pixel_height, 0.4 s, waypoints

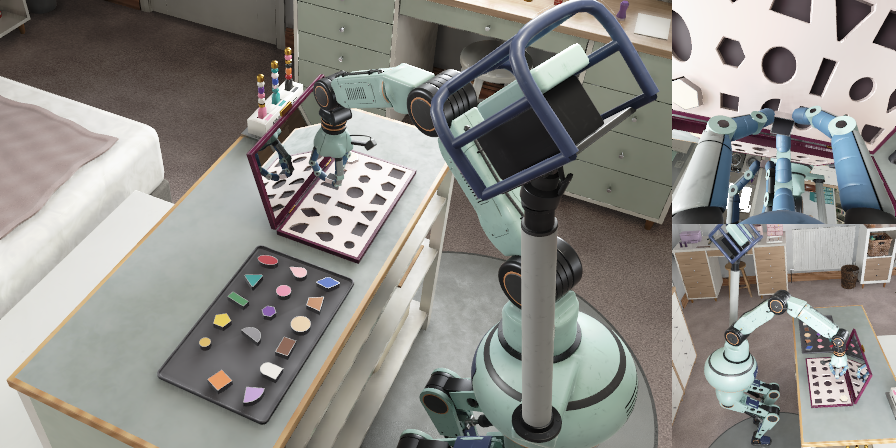R 18 1212 1443, 0 100 0, -65 0 -76, 24, tips 0 -20 146, 18 10 146, -18 9 146. Base. Camera 1272, 2 69 72, 100 -2 0

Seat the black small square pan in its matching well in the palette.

R341160055500503500486t500509497i487493494m513494494 B500500500
